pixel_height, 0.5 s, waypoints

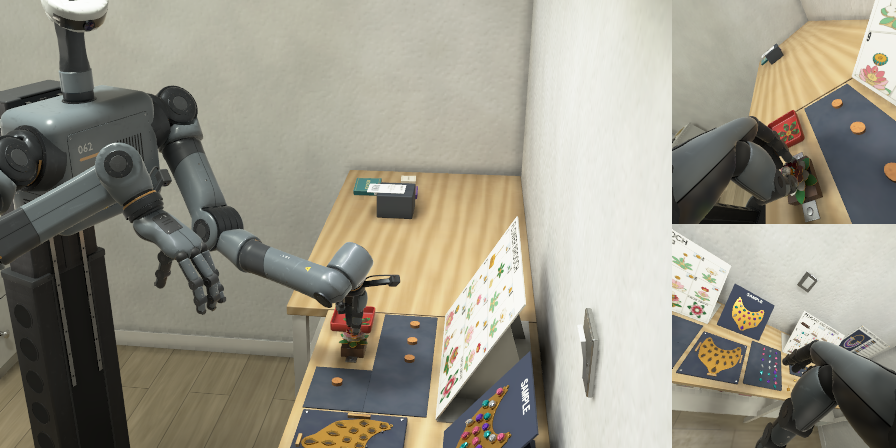R -251 611 1214, 0 100 0, 84 0 -55, 96, tips 17 -13 122, 29 106 123, 6 107 125, -18 107 121. L 26 902 1614, -1 100 0, 6 1 -100, 19, tips 17 -29 124, 25 -64 125, 6 -65 125, -13 -41 67. Base. Camera 967, -1 38 92, 100 2 0

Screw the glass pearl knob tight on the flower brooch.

R186288357 L354323065500500500490t500495500i499506500m500506500r500500500 B500500500
